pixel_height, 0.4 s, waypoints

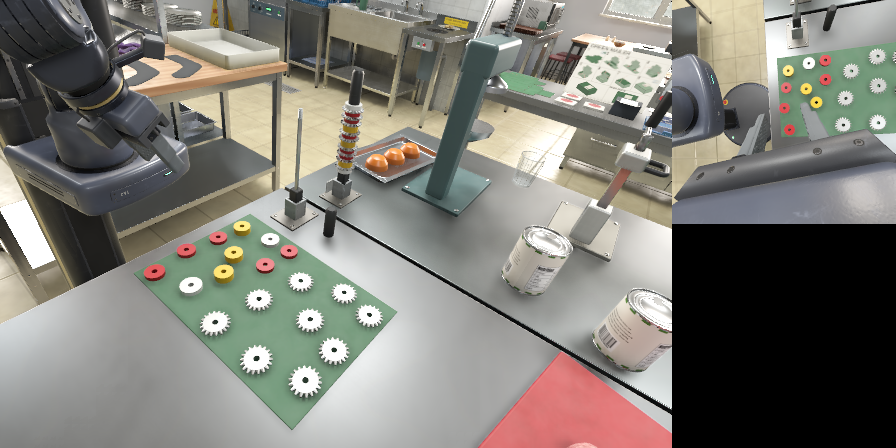R -234 281 492, 23 87 43, 88 0 -47, 48. Base. Camera 512, 7 61 79, 99 -11 0

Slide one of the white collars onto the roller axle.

R190160213512549489500 B500500500
